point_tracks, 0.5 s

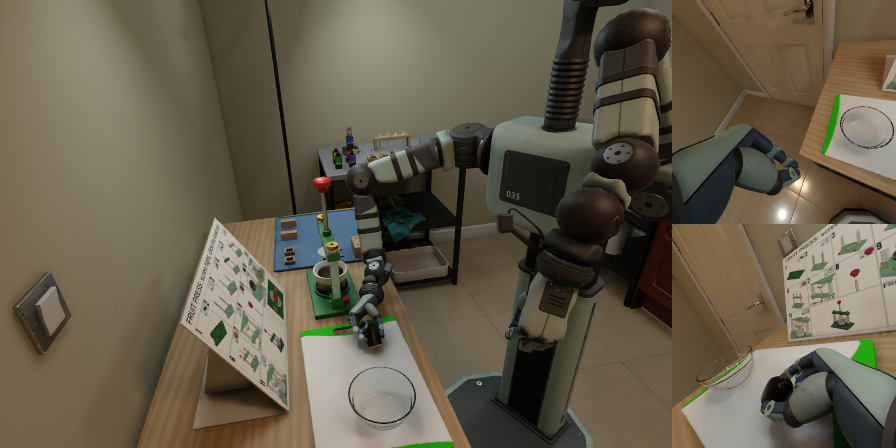R 86 262 908, 36 64 -68, -93 23 -28, 16, tips 13 19 105, 13 59 105, 5 37 56, -8 35 50. L 259 162 569, -6 59 80, 34 -74 58, 0, tips 12 -31 104, 16 -40 105, 6 -37 58, -8 -35 51. Base. Camera 1529, -7 -89 -45
0: (351.6, 295.8, 0.989)
1: (378.7, 332.8, 0.913)
2: (364.6, 337.7, 0.902)
3: (0.013, 0.019, 0.105)
4: (0.013, 0.059, 0.105)
5: (0.005, 0.037, 0.056)
6: (-0.008, 0.035, 0.050)
10: (553.2, 297.5, 0.473)
11: (512.0, 327.5, 0.575)
12: (510.9, 339.8, 0.563)
13: (0.012, -0.031, 0.104)
14: (0.016, -0.040, 0.105)
15: (0.006, -0.037, 0.058)
16: (-0.008, -0.035, 0.051)
base: (0.000, 0.000, 0.000)

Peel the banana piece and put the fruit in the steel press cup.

0: (351.6, 297.8, 0.991)
1: (375.8, 335.9, 0.913)
2: (367.4, 338.7, 0.907)
3: (0.013, 0.023, 0.103)
4: (0.013, 0.055, 0.104)
10: (553.3, 297.4, 0.473)
11: (512.1, 327.4, 0.575)
12: (510.9, 339.7, 0.563)
13: (0.012, -0.035, 0.103)
14: (0.016, -0.041, 0.105)
